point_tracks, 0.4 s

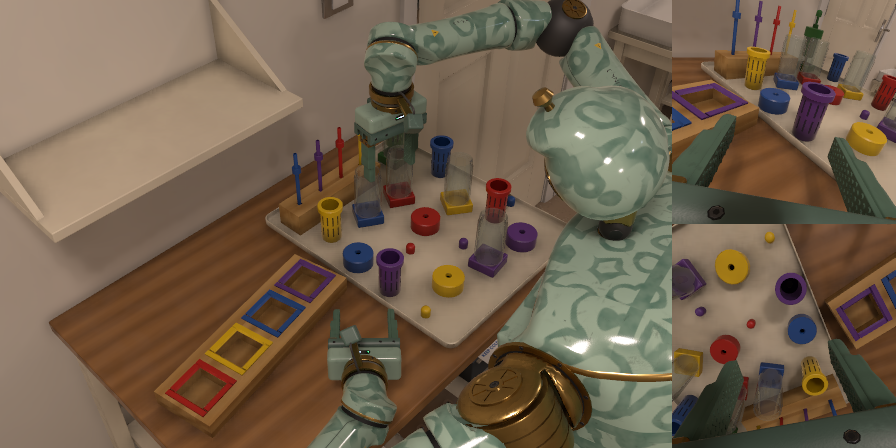R 90 -99 1248, 3 76 65, -83 38 -40, 72. L 46 155 1228, 2 -55 83, 100 -2 -4, 78. Base. Camera 1017, -4 -75 -66
0: (390.1, 102.0, 1.169)
1: (410.6, 154.4, 1.266)
2: (366.3, 173.5, 1.229)
10: (363.4, 369.1, 1.128)
11: (392.6, 316.7, 1.226)
12: (333.1, 317.4, 1.230)
base: (0.000, 0.000, 0.000)

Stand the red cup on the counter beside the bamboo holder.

0: (394.6, 87.2, 1.257)
1: (416.0, 139.6, 1.348)
2: (369.4, 151.6, 1.324)
10: (363.9, 373.0, 1.134)
11: (393.0, 320.6, 1.232)
12: (333.8, 321.2, 1.236)
